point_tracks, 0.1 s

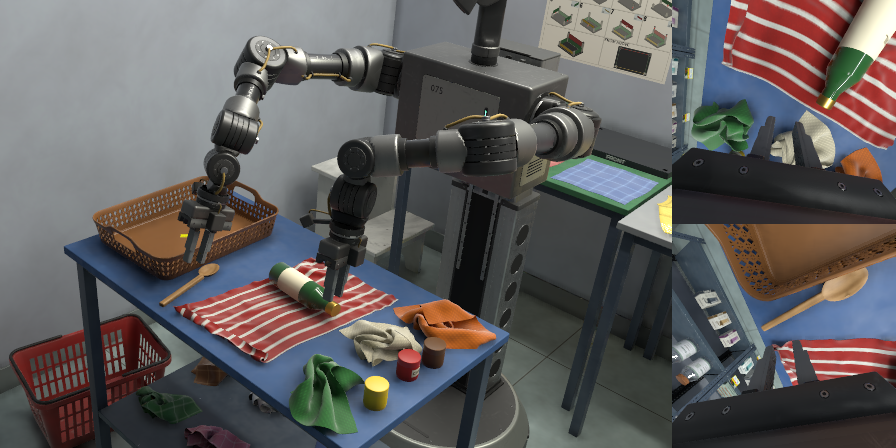R -307 72 1646, -31 93 19, 67 7 74, 24. L -5 138 1530, -19 92 34, 55 -19 81, 26. Base. Camera 947, 7 -88 -47
0: (209.1, 204.2, 1.623)
1: (185.4, 255.5, 1.629)
2: (202.0, 256.4, 1.662)
10: (343.8, 237.1, 1.490)
11: (338.6, 288.6, 1.549)
12: (326.1, 294.5, 1.512)
base: (0.000, 0.000, 0.000)

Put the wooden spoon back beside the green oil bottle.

0: (207.9, 202.9, 1.624)
1: (186.0, 255.0, 1.631)
2: (200.8, 254.4, 1.667)
10: (352.0, 235.3, 1.497)
11: (348.1, 285.9, 1.559)
12: (335.6, 292.3, 1.523)
